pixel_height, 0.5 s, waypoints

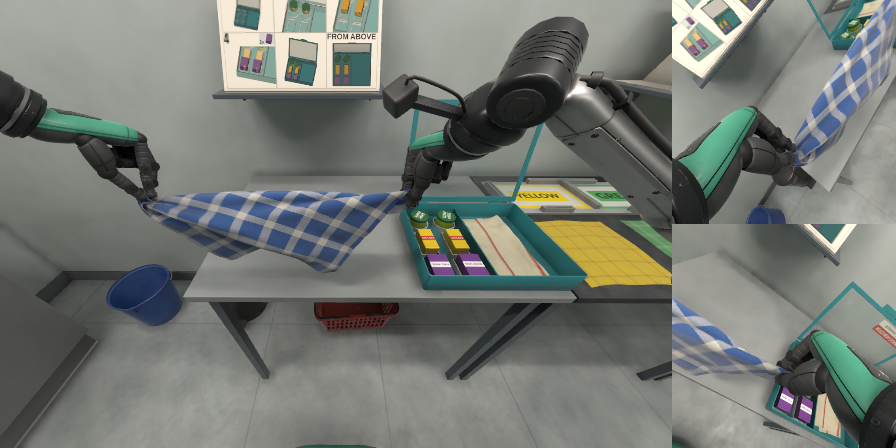R 128 222 320, -8 100 0, -2 0 100, 0, tips 14 42 125, 24 49 125, 4 47 125, -10 43 56, -22 42 51. L -317 202 321, 5 100 -1, -49 2 -87, 0, tips 15 -36 126, 24 -47 125, 5 -49 127, -10 -43 56, -22 -42 51. Base. Head 0 33. Camera 491, 0 66 76, 100 0 0

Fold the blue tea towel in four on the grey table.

R414198273501501495501t503521491i497490496m501491495r500500500l501499500 L149196276499500502500t503472489i497508496m500513493r500500500l500500500 B500500500
